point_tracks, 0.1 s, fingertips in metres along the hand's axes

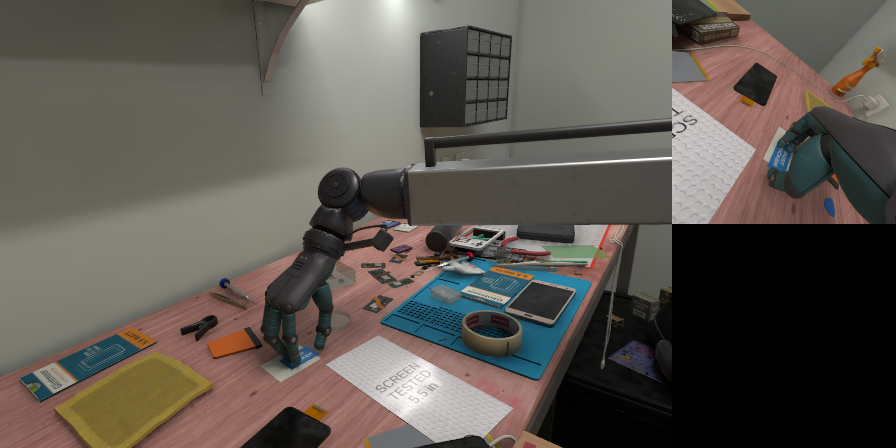R -44 177 579, 7 97 23, -74 21 -64, 33, tips 15 23 122, 21 69 123, 4 72 122, -12 71 120, -27 74 108. Camera 1098, -5 -96 -29
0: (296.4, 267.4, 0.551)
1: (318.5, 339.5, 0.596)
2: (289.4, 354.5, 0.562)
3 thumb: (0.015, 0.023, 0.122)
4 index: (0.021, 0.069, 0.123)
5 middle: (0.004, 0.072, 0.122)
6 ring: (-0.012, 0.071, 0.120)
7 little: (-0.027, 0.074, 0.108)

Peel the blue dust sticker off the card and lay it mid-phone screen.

0: (294.9, 270.8, 0.550)
1: (312.4, 345.2, 0.589)
2: (293.3, 355.2, 0.567)
3 thumb: (0.015, 0.028, 0.122)
4 index: (0.021, 0.067, 0.122)
5 middle: (0.004, 0.068, 0.122)
6 ring: (-0.012, 0.068, 0.120)
7 little: (-0.027, 0.070, 0.108)
